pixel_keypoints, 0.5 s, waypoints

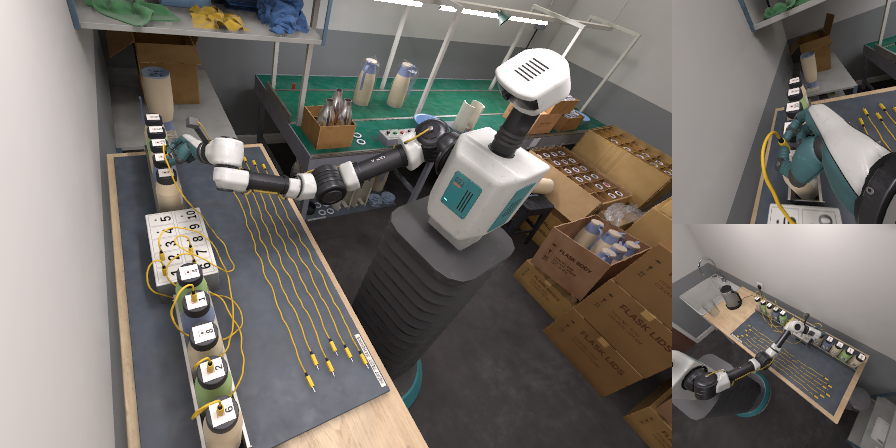R -478 -183 949, -90 42 14, -23 -71 66, 1, tips 16 36 106, 18 58 107, 7 46 62, -10 43 56, -22 42 50. Base. Camera 870, 21 -70 -68

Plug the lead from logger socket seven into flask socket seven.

R364372501327403504328399498t501505498i501494497m500500500r500499500l500500500 B500500500
